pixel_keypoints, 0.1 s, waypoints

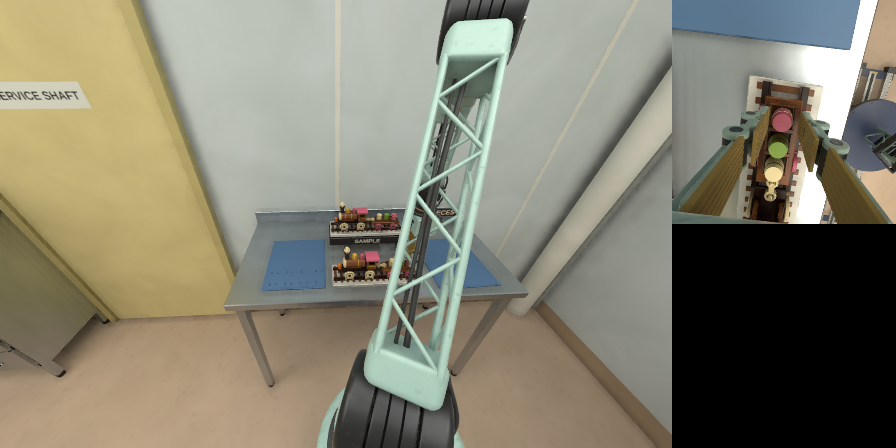R 332 150 989, 0 82 57, 6 57 -82, 42. Base. Camera 1691, 0 -82 -57

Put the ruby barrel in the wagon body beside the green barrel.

R581514483572540484577554484 B500500500
